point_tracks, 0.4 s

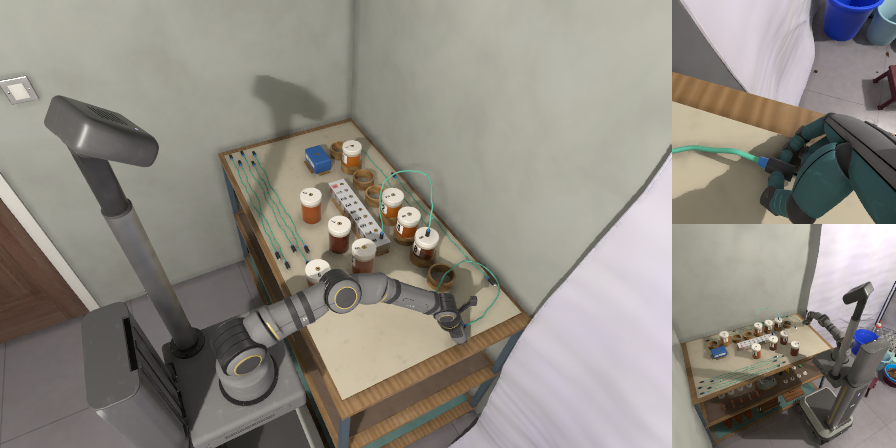R 382 319 1302, 30 -2 95, 24 97 -5, 3, tips 16 27 90, 17 47 92, 5 38 52. Base. Camera 1187, 0 -68 -73
0: (458.4, 337.3, 1.188)
1: (458.2, 322.8, 1.303)
2: (460.1, 330.2, 1.302)
3: (0.016, 0.027, 0.090)
4: (0.017, 0.047, 0.092)
5: (0.005, 0.038, 0.052)
base: (0.000, 0.000, 0.000)

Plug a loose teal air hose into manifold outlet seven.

0: (451.0, 336.3, 1.184)
1: (441.1, 324.7, 1.304)
2: (443.2, 331.0, 1.303)
3: (0.018, 0.045, 0.080)
4: (0.019, 0.030, 0.080)
